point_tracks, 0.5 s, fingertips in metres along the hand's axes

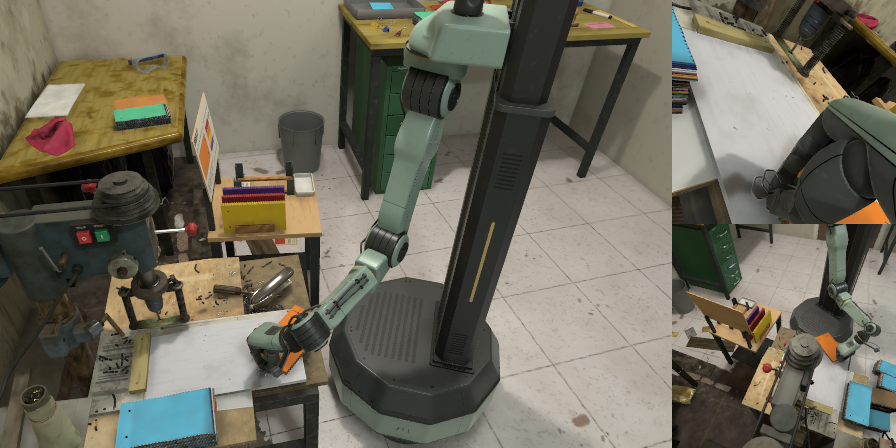R -185 366 1284, -9 76 64, -78 -46 43, 0, tips 20 45 148, 23 62 150, 8 54 76, -14 51 68. Base. Camera 1561, 3 -79 -62
0: (263.7, 335.7, 1.206)
1: (266.4, 366.2, 1.279)
2: (260.9, 361.8, 1.288)
3 thumb: (0.020, 0.045, 0.148)
4 index: (0.023, 0.062, 0.150)
5 middle: (0.008, 0.054, 0.076)
6 ring: (-0.014, 0.051, 0.068)
base: (0.000, 0.000, 0.000)

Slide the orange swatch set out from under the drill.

0: (266.3, 333.3, 1.214)
1: (269.2, 363.6, 1.288)
2: (263.6, 359.0, 1.296)
3 thumb: (0.022, 0.048, 0.147)
4 index: (0.023, 0.060, 0.149)
5 middle: (0.008, 0.053, 0.078)
6 ring: (-0.014, 0.051, 0.069)
